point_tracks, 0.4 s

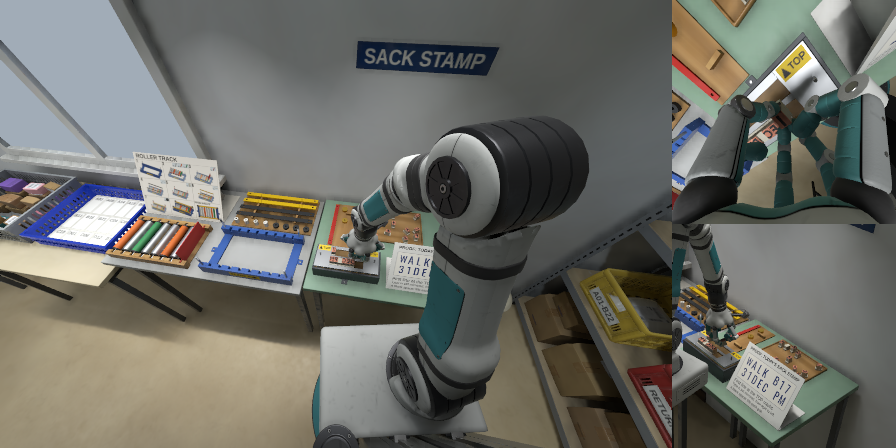R 90 108 830, 2 52 86, -28 83 -49, 17, tips 0 -23 147, 26 -9 109, 7 11 147, -8 11 147, -26 -8 108. Base. Camera 851, 0 -62 -78
0: (361.9, 237.1, 0.727)
1: (360.4, 247.7, 0.839)
2: (358.2, 256.5, 0.821)
3: (0.000, -0.023, 0.147)
4: (0.026, -0.009, 0.109)
5: (0.007, 0.011, 0.147)
6: (-0.008, 0.011, 0.147)
7: (-0.026, -0.008, 0.108)
base: (0.000, 0.000, 0.000)

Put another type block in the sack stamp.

0: (359.9, 245.1, 0.718)
1: (357.9, 256.3, 0.827)
2: (357.2, 261.8, 0.816)
3: (0.000, -0.013, 0.143)
5: (0.004, 0.004, 0.143)
6: (-0.004, 0.005, 0.143)
